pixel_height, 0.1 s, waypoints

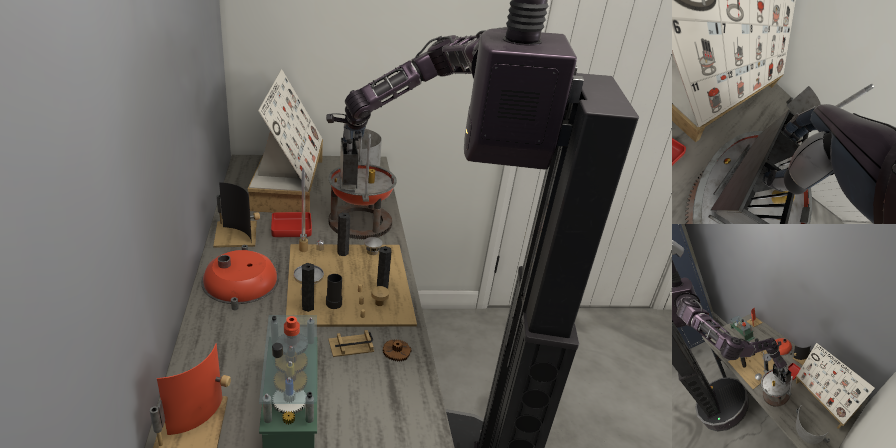R 57 725 1609, -2 100 0, -4 0 100, 38, tips 12 14 104, 20 65 106, 5 65 105, -9 36 47, -18 35 42. Base. Camera 983, 1 52 85, 100 -3 0

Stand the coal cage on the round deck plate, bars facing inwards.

R348149256500502501485t504530491i498484496m499486495r500500500l500500500 B500500500
